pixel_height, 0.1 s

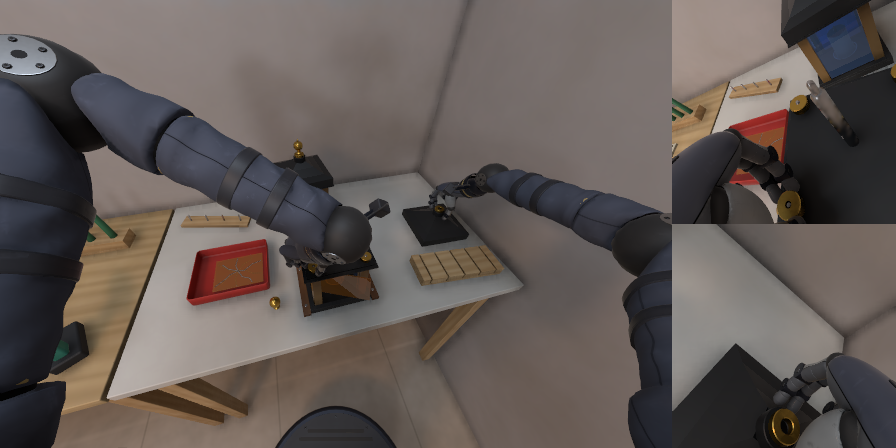R 352 515 584, 2 100 1, -27 -1 96, 47, tips 15 16 124, 24 77 126, 7 78 125, -10 40 66, -22 39 60. L -49 410 284, 1 100 0, 67 0 -74, 18, tips 15 -30 124, 24 -63 125, 6 -63 124, -11 -43 56, -22 -42 51. Base. Head 0 45. Camera 591, 0 70 71, 100 0 0

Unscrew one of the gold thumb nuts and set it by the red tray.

R438210075500500500499t500500500m500500500r500500500l500500500 L312265180500447501485t502487496i499506498m500504499r500500500l501500500 B500500500 E500500
